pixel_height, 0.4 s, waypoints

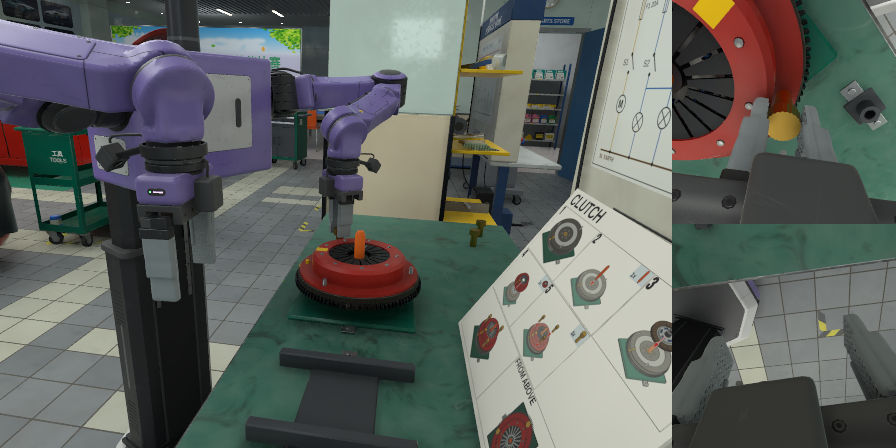R -171 215 470, 2 100 0, -10 0 -99, 94. L 19 288 867, 0 100 0, -46 0 89, 27. Base. Camera 401, 1 30 95, 100 -4 0

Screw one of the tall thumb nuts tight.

R187269186500500500500 L340228113500635500494 B500500500
